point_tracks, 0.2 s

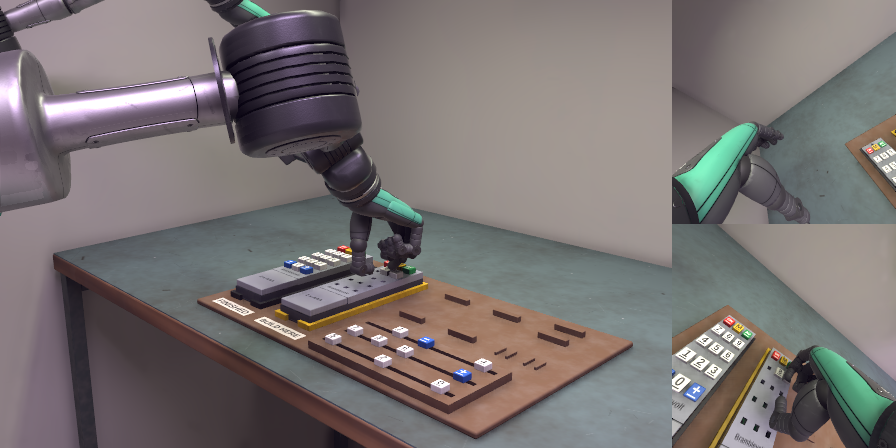R 61 68 1026, 1 96 27, 74 -19 65, 15, tips 18 27 107, 16 71 112, 6 43 74, -10 40 66, -21 39 59. L -107 -216 1176, 1 97 26, -71 19 -67, 96, tips 15 12 123, 21 -106 124, 4 -106 125, -13 -107 122, -28 -104 102. Base. Camera 378, -1 -96 -26
0: (380.6, 186.7, 0.994)
1: (370.7, 275.8, 1.015)
2: (388.8, 269.9, 1.037)
3: (0.018, 0.027, 0.107)
4: (0.016, 0.071, 0.112)
5: (0.006, 0.043, 0.074)
6: (-0.010, 0.040, 0.066)
7: (-0.021, 0.039, 0.059)
10: (263.6, 4.3, 1.145)
11: (236.4, 86.9, 1.137)
12: (294.1, 82.1, 1.215)
13: (0.015, 0.012, 0.123)
14: (0.021, -0.106, 0.124)
15: (0.004, -0.106, 0.125)
16: (-0.013, -0.107, 0.122)
17: (-0.028, -0.104, 0.102)
base: (0.000, 0.000, 0.000)

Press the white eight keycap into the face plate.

0: (375.1, 192.5, 0.950)
1: (364.4, 285.7, 0.970)
2: (383.9, 279.2, 0.994)
3: (0.018, 0.027, 0.106)
4: (0.016, 0.070, 0.110)
6: (-0.010, 0.039, 0.065)
7: (-0.021, 0.040, 0.059)
10: (263.4, 3.8, 1.143)
11: (236.2, 86.5, 1.136)
12: (294.0, 81.6, 1.214)
